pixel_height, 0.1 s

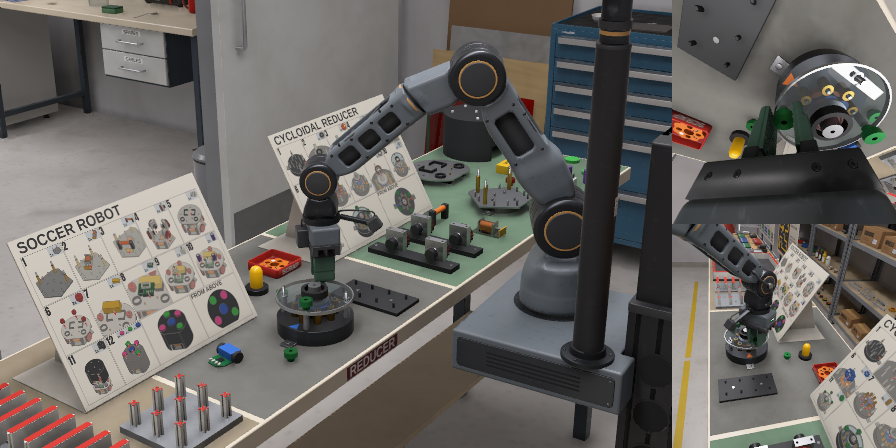R -38 808 1778, 1 100 0, 19 0 -98, 22. Base. Camera 899, -1 37 93, 100 2 0

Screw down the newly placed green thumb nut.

R321270091500505500515 B500500500
